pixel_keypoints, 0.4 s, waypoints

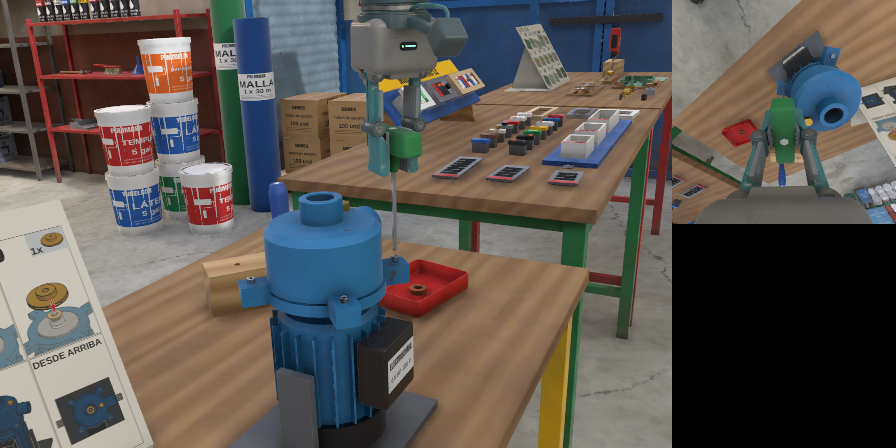R 58 -67 639, 2 95 32, -90 16 -41, 20. Base. Camera 451, -5 -95 -31

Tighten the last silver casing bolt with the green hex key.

R556215505555395510558404488 B500500500
